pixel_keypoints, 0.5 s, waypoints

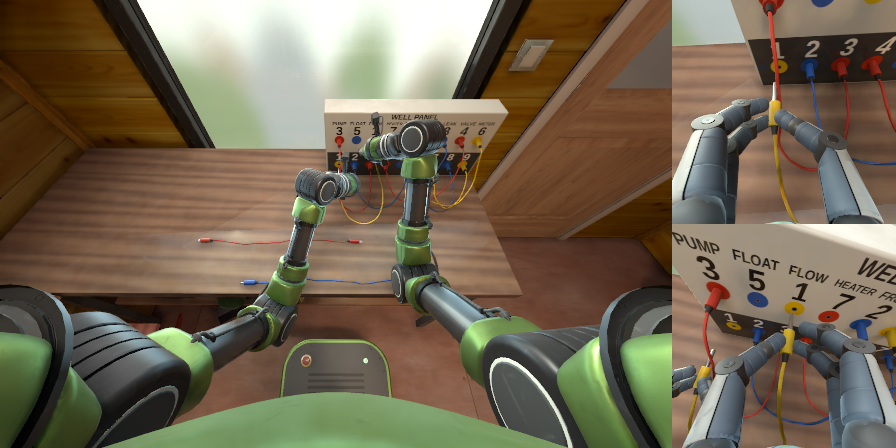R 115 -238 692, 0 -35 94, 95 -29 -11, 9, tips 0 -6 145, 12 24 147, -12 15 148. L 21 -148 732, -1 -32 95, 99 13 6, 4, tips 0 -2 143, 12 -25 146, -12 -21 150. Base. Head 0 56. Camera 638, 0 -55 -83

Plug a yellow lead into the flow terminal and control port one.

R546393531534390523540387525t500512495i500500500m500478490 L506431598507427584504426585t500486492i500500500m500531486 B500500500
